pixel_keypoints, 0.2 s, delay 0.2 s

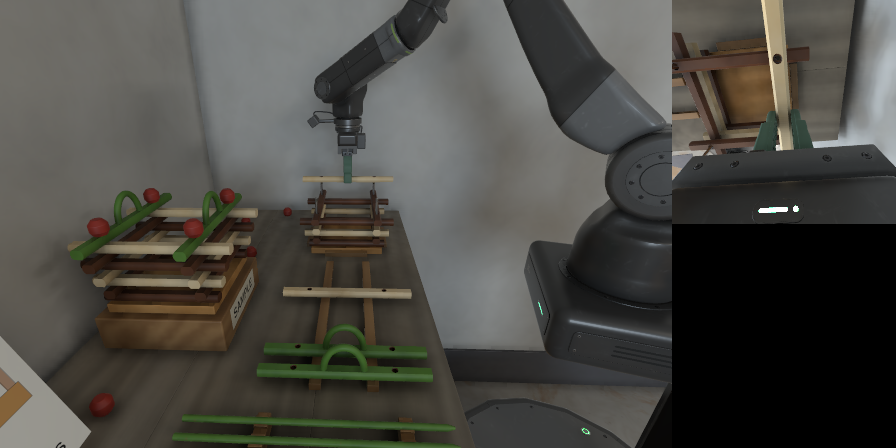R 31 -124 904, 2 92 40, 5 -40 91, 17. Base. Camera 397, -1 -92 -40

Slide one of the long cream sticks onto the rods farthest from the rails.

R511378514511448518511443510 B500500500
